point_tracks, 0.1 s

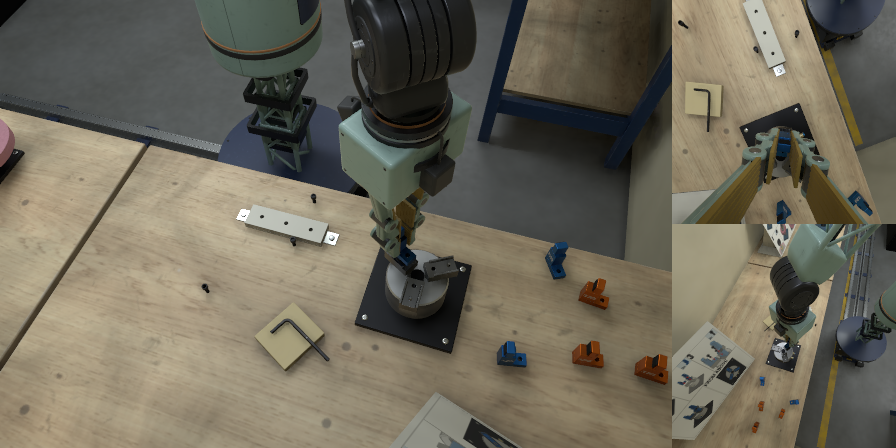R 86 15 745, 6 53 85, 75 -58 31, 17. Camera 778, -6 -53 -85
0: (399.9, 183.1, 0.643)
1: (386.8, 241.6, 0.739)
2: (405.6, 226.1, 0.751)

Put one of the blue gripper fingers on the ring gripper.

0: (399.5, 186.2, 0.649)
1: (388.8, 242.2, 0.746)
2: (403.4, 230.2, 0.755)
